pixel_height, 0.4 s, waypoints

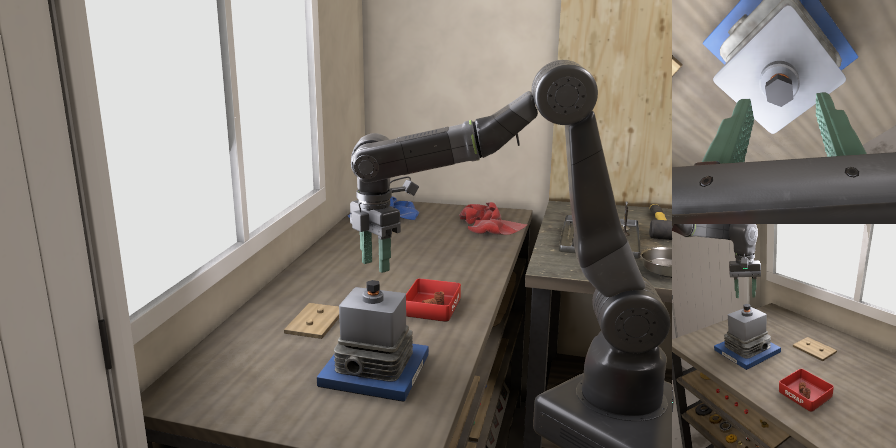R 62 530 1346, 0 100 0, 54 0 -84, 50. Base. Camera 785, -1 31 95, 100 4 0

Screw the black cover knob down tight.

R396231323500500500532 B500500500
